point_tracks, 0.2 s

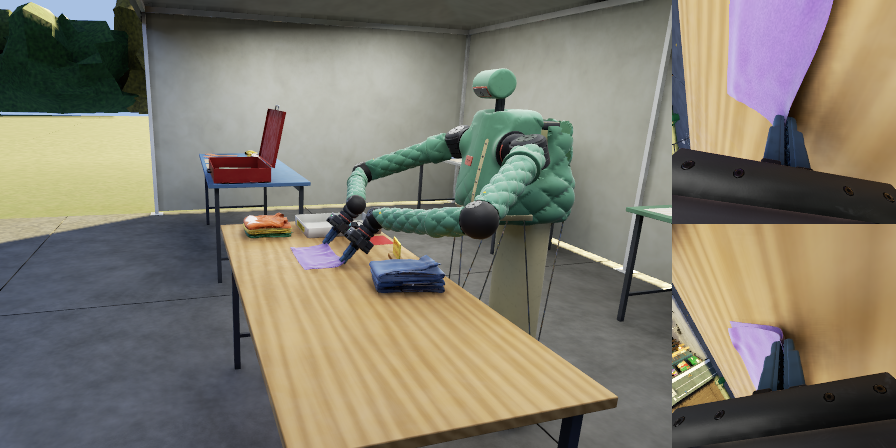R -43 79 2130, -63 78 1, 72 57 39, 3. L 29 139 1908, -63 78 0, 72 58 39, 2. Base. Camera 644, 3 -97 -25
0: (342.3, 219.6, 2.129)
1: (323.2, 239.6, 2.125)
2: (327.0, 242.6, 2.134)
10: (361.8, 234.8, 1.907)
11: (344.5, 260.3, 1.912)
12: (340.5, 257.1, 1.904)
base: (0.000, 0.000, 0.000)

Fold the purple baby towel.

0: (343.1, 220.5, 2.131)
1: (323.6, 240.2, 2.126)
2: (327.9, 243.5, 2.136)
10: (362.7, 235.7, 1.910)
11: (345.0, 260.8, 1.914)
12: (341.4, 257.9, 1.906)
